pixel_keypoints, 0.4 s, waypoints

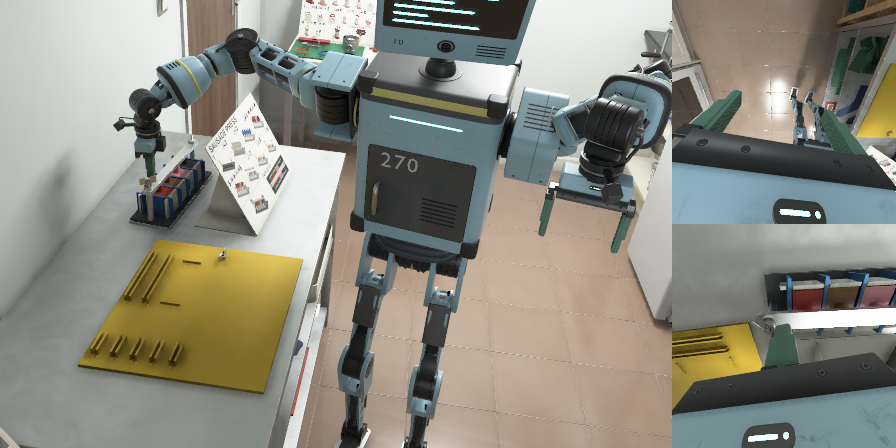R -524 -145 1959, -7 83 55, 3 -55 84, 0. L 417 21 1186, -7 84 54, -94 -23 24, 110. Base. Camera 1130, 7 -84 -54

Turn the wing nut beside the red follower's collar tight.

R314373486318434486318429486 L759426500 B500500500
